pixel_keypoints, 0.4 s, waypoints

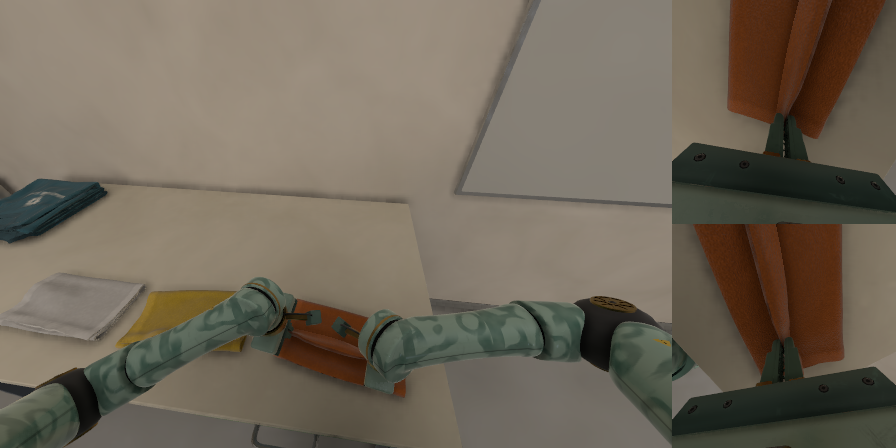R 90 296 488, 5 60 80, 26 -78 57, 4. L -117 257 537, 7 59 80, -25 79 -56, 4. Base. Head 7 40. Camera 1401, 0 -77 -64

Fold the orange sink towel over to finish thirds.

R546685506538726475542676525 L437637505446679477456638522 B500500500 E501500
